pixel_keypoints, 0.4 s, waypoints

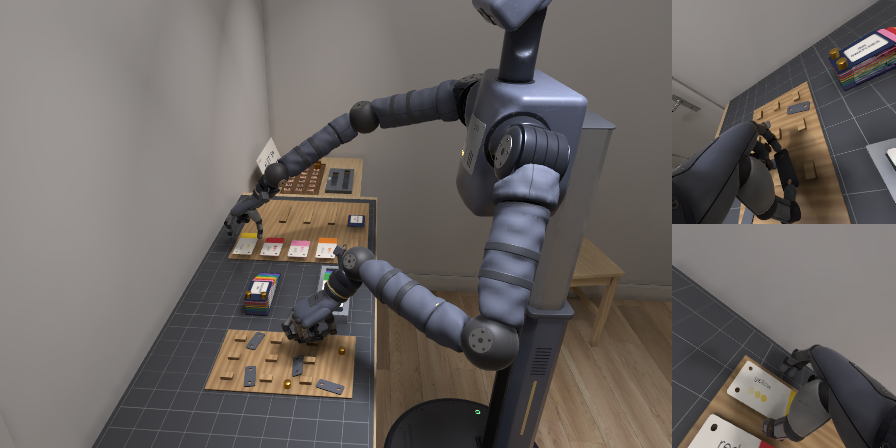R -279 33 1529, 0 88 47, -100 -4 7, 68, tips 15 5 124, 24 88 126, 6 88 125, -10 40 66, -21 39 59. L -58 259 1117, 0 88 47, 98 -10 19, 32, tips 15 -14 110, 15 -79 111, 6 -44 68, -10 -42 60, -22 -40 54. Base. Camera 802, 0 -88 -47

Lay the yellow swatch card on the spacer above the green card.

R407472506425525506395522506t499500500i500500500m500500500r500500500l500500500 L479571513490633515470635520t500498500i500502500m500500501r500501501l500500500 B500500499
